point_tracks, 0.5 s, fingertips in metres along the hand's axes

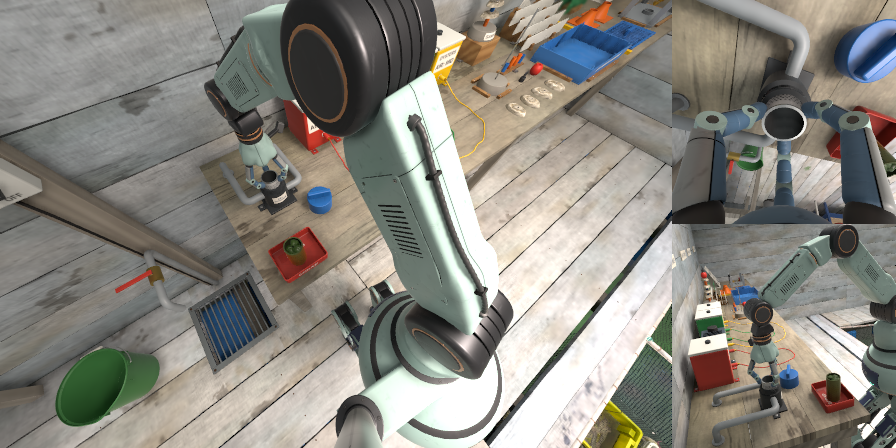R -198 -140 664, 2 46 89, 42 80 -42, 44, tips 0 -30 146, 27 15 146, -26 15 146. Base. Camera 645, 0 -46 -89
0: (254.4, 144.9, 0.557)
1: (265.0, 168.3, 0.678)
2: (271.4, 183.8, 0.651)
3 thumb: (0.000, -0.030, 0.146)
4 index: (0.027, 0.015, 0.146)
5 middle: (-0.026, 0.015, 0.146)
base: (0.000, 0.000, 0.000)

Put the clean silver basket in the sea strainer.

0: (255.1, 146.4, 0.562)
1: (266.2, 171.0, 0.679)
2: (271.1, 183.0, 0.658)
3 thumb: (0.000, -0.023, 0.144)
4 index: (0.017, 0.010, 0.143)
5 middle: (-0.016, 0.010, 0.143)
